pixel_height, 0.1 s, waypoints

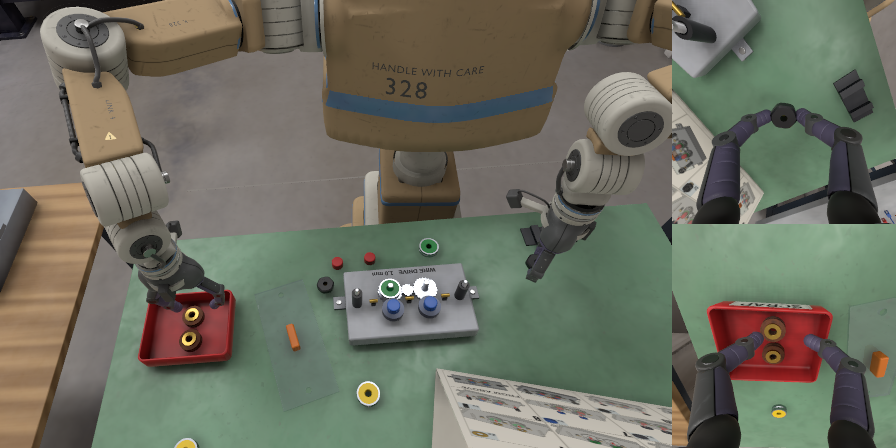R -275 678 304, 0 100 0, 100 0 7, 47, tips 0 -32 146, 0 31 146. L 308 643 354, 0 100 0, 50 0 86, 25, tips 0 21 146, 0 -21 147. Base. Camera 731, -4 82 56, 100 5 0

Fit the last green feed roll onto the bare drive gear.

R270279063501500500501t500499500i500501500 L536261088500500500486t500484495i500524490 B500500500
